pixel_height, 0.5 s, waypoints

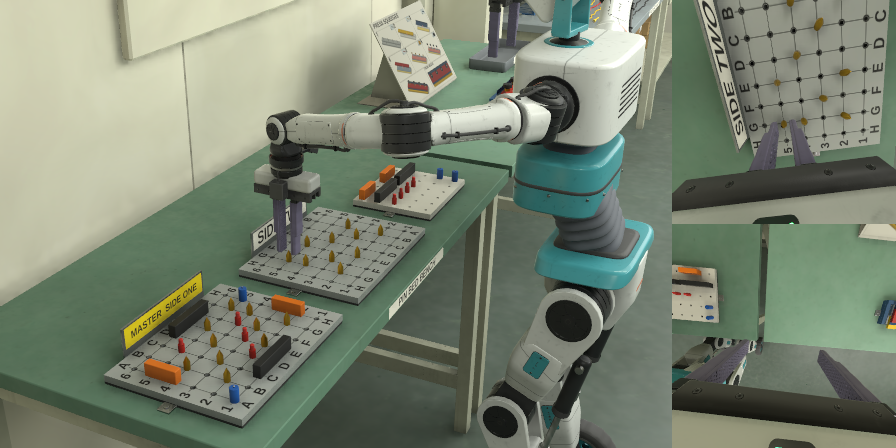R 440 578 2348, 0 100 0, 50 0 87, 128. L -102 822 1652, 0 100 0, 89 0 -45, 21. Base. Camera 856, 0 42 91, 100 1 0

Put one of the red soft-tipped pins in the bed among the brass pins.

R501046279 L314220061500500500500 B500500500
